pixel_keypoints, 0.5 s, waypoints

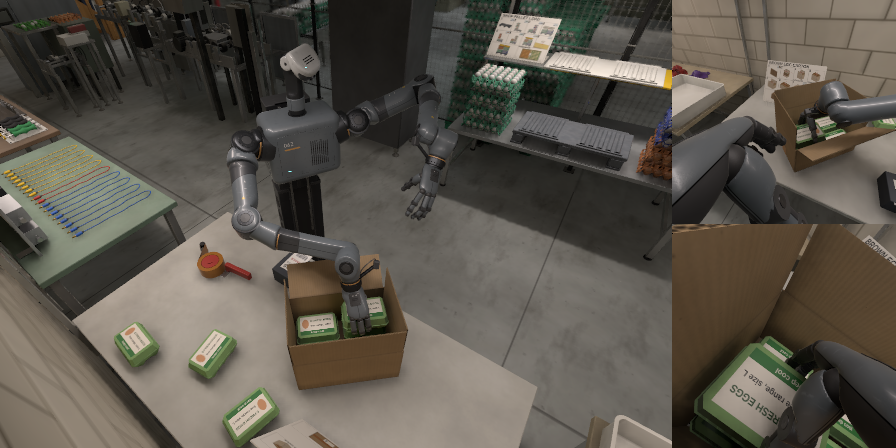R 86 301 1150, 9 53 84, 16 83 -54, 91, tips 17 -14 122, 28 94 125, 6 94 125, -17 93 121. L 240 -77 1162, -51 57 64, -8 -77 63, 96, tips 17 13 122, 29 -105 124, 6 -107 125, -18 -107 121. Base. Camera 1154, -4 -73 -68

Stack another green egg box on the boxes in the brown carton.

R524623516522620511527662518t500509502i500494501m500495500r499499500 L595429500t500500501i501498500m500500500r500500500 B500500500
